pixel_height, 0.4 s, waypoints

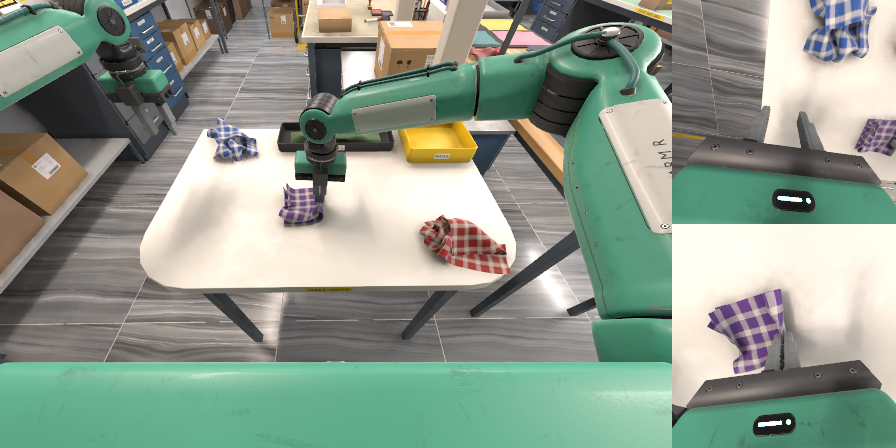R -41 452 437, -7 100 -1, 100 7 2, 3. L -413 327 541, 0 100 0, 100 0 0, 41. Base. Head 0 52. Camera 488, 0 79 61, 100 0 0

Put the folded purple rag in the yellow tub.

R320185070500500500497 L162128160 B500500500
